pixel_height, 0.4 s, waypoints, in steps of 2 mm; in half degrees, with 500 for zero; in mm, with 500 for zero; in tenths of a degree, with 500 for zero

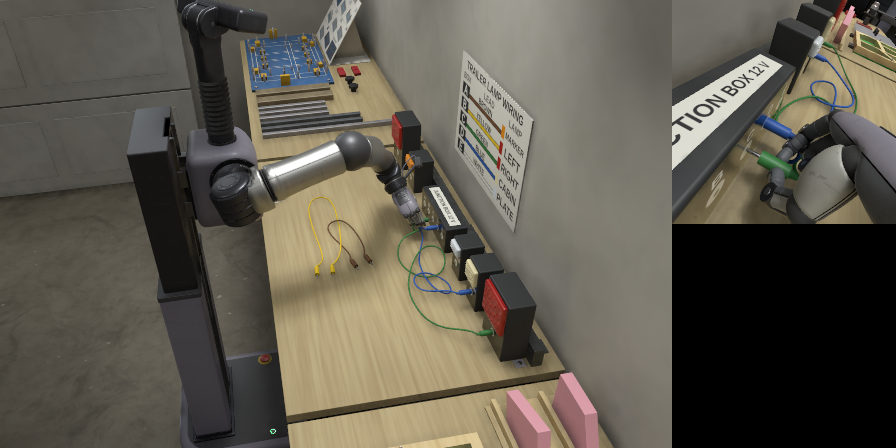R 205 992 1367, 47 88 6, 13 0 -99, 1, tips 14 28 90, 15 45 93, 5 37 53, -9 36 47. Base. Camera 1845, -2 59 81, 100 4 0

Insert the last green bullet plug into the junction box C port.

R424221426500500500499t504525482i507475477m500500500r500499500 B500500501
